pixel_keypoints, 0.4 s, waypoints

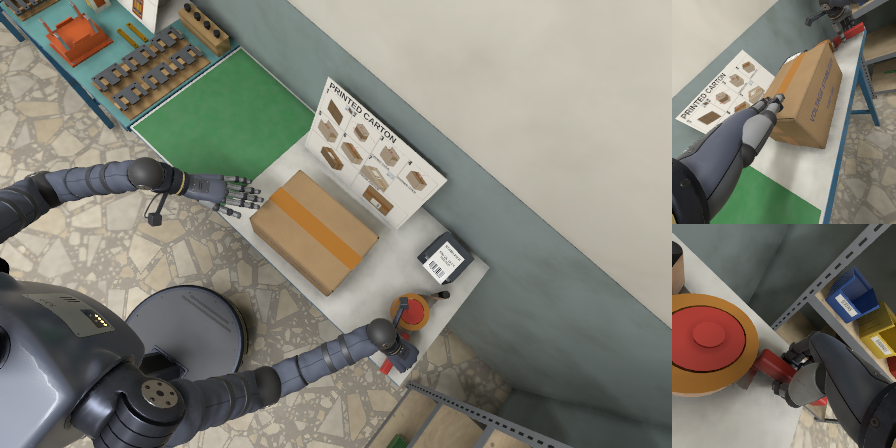R 180 365 1068, -13 28 95, 84 54 -4, 17, tips 16 31 124, 21 63 125, 4 63 124, -13 62 122, -27 61 109. L -299 -48 987, 12 27 95, -99 3 12, 28, tips 55 -104 74, 27 -144 97, 4 -150 106, -17 -142 101, -40 -123 85. Base. Camera 1969, 13 -28 -95

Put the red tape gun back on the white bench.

R573687500554677500566691500t500494500i500505500m500505500r500506500l500506500 L369448500380473500399472500t500500500i500501501m500497496r500497496l500500500 B500500500
